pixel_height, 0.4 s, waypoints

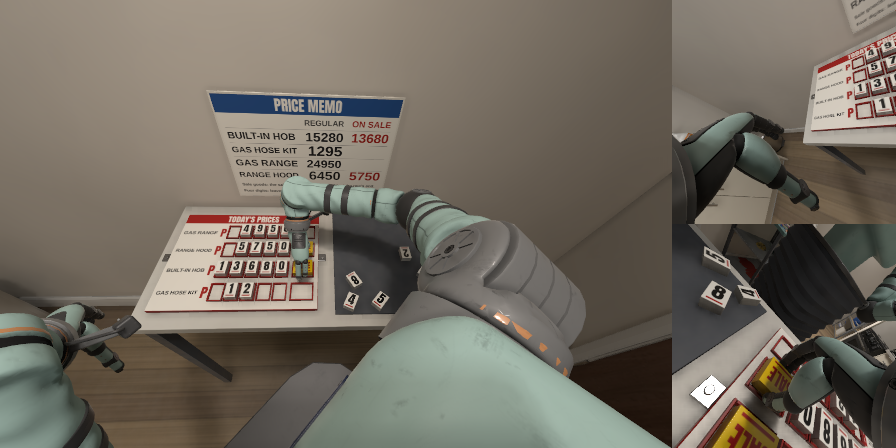R -61 601 361, 0 100 0, 3 0 -100, 36, tips 13 15 104, 18 63 105, 4 64 105. L -327 414 114, 0 100 0, 73 0 -69, 81, tips 13 10 103, 18 -89 104, 3 -90 105. Base. Head -47 47. Camera 632, 4 76 65, 100 -5 0

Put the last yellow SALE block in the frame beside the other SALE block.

R303266029500500500502t500498500i500502500m500501500 L104339218 B500500500
